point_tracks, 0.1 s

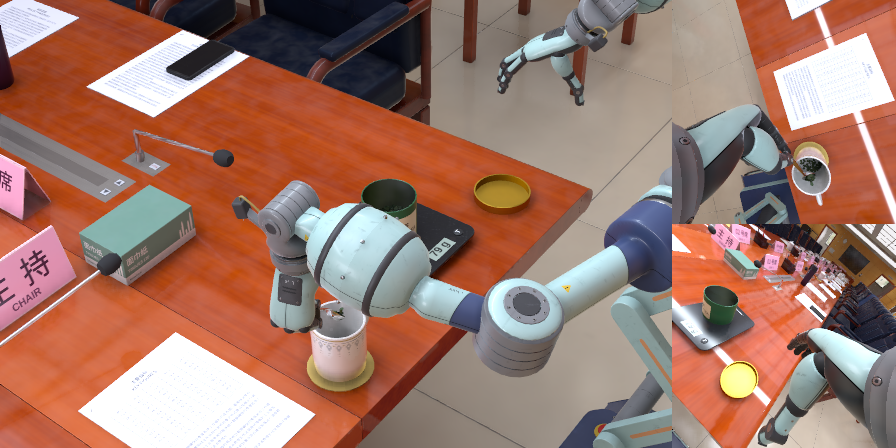R 358 -225 1958, 6 78 63, -91 -21 35, 96, tips 15 -21 117, 21 115 119, 4 116 120, -13 115 117. L -41 121 1578, 29 20 93, 24 -96 13, 0, tips 17 -41 123, 17 -53 125, 7 -45 63, -10 -44 56. Camera 2041, -5 -78 -63
0: (543.8, 33.7, 1.883)
1: (572.3, 100.0, 1.938)
2: (507.5, 88.5, 1.978)
3: (0.015, -0.021, 0.117)
4: (0.021, 0.115, 0.119)
5: (0.004, 0.116, 0.120)
6: (-0.013, 0.115, 0.117)
10: (276.9, 296.9, 1.466)
11: (307.8, 301.6, 1.579)
12: (304.4, 315.4, 1.577)
13: (0.017, -0.041, 0.123)
14: (0.017, -0.053, 0.125)
15: (0.007, -0.045, 0.063)
16: (-0.010, -0.044, 0.056)

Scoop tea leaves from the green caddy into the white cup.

0: (543.8, 33.6, 1.882)
1: (572.4, 100.0, 1.938)
2: (507.5, 88.5, 1.978)
3: (0.015, -0.022, 0.118)
4: (0.021, 0.116, 0.119)
10: (286.2, 271.1, 1.474)
11: (312.6, 291.1, 1.585)
12: (307.7, 304.3, 1.580)
13: (0.020, -0.058, 0.116)
14: (0.020, -0.034, 0.116)
